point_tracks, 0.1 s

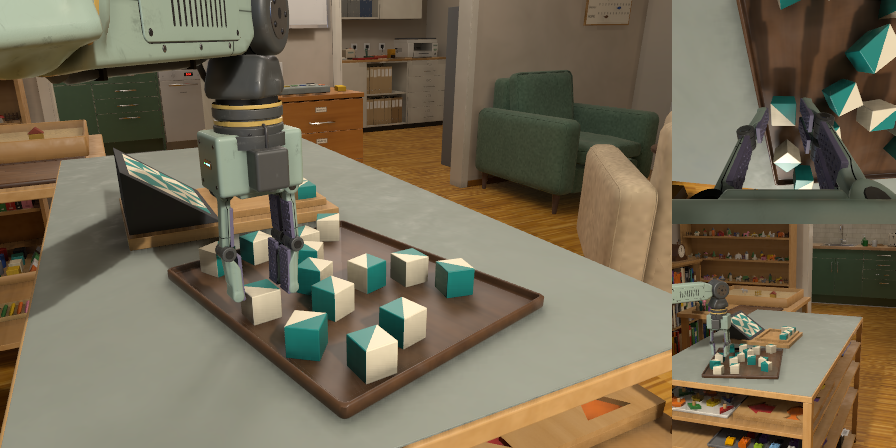R -77 53 532, 2 94 33, 84 -19 51, 40. Base. Camera 272, -2 -94 -33
0: (250.3, 158.1, 0.493)
1: (231.2, 282.4, 0.517)
2: (285.0, 268.0, 0.547)
base: (0.000, 0.000, 0.000)

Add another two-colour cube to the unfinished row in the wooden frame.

0: (250.3, 158.2, 0.493)
1: (235.9, 281.1, 0.520)
2: (280.7, 269.1, 0.545)
